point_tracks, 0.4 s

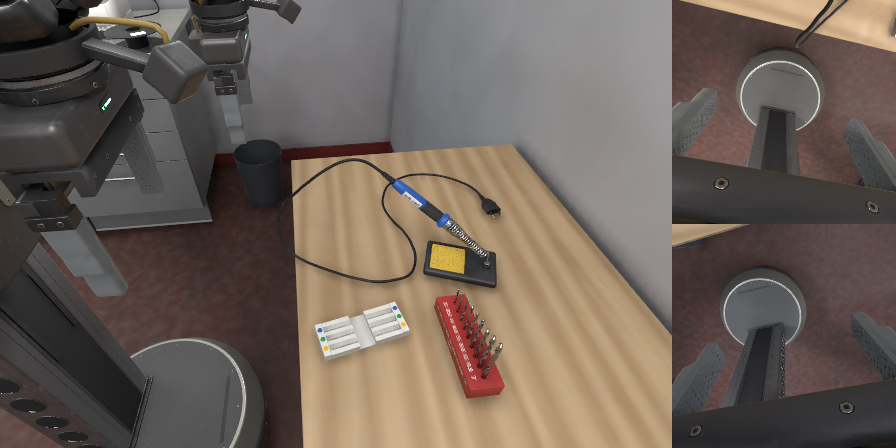R -173 0 320, 2 72 69, 9 69 -72, 110. L -139 -162 560, 1 73 69, 10 68 -72, 110. Camera 540, -1 -73 -69
0: (55.8, 84.6, 0.237)
1: (150.0, 177.1, 0.367)
2: (103.7, 285.4, 0.274)
10: (223.0, 24.8, 0.477)
11: (236.7, 136.1, 0.513)
12: (244.2, 93.8, 0.607)

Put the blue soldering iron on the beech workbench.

0: (132.6, 50.5, 0.280)
1: (182.7, 145.4, 0.409)
2: (178.0, 226.6, 0.317)
10: (216.9, 11.5, 0.521)
11: (237.0, 114.2, 0.558)
12: (231.7, 79.1, 0.649)
